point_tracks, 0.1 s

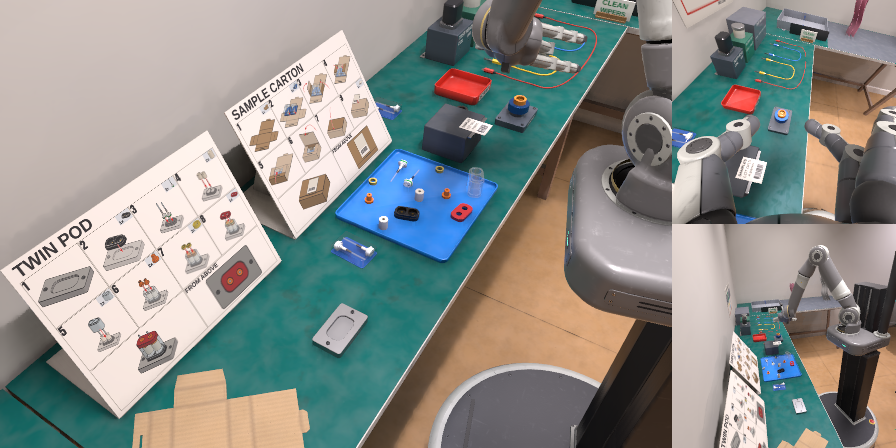R 399 -383 1289, 38 -13 91, 91 20 -35, 61, tips 0 -45 176, 30 122 160, 0 39 178, -30 122 160. Camera 880, -1 -73 -68
0: (511.4, 39.3, 1.180)
1: (498.7, 45.8, 1.304)
2: (536.8, 49.5, 1.275)
3: (0.000, -0.045, 0.176)
4: (0.030, 0.122, 0.160)
5: (0.000, 0.039, 0.178)
6: (-0.030, 0.122, 0.160)

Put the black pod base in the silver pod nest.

0: (491.5, 47.5, 1.184)
1: (477.4, 59.0, 1.311)
2: (517.0, 62.6, 1.282)
4: (0.030, 0.126, 0.156)
5: (0.000, 0.044, 0.178)
6: (-0.030, 0.126, 0.156)
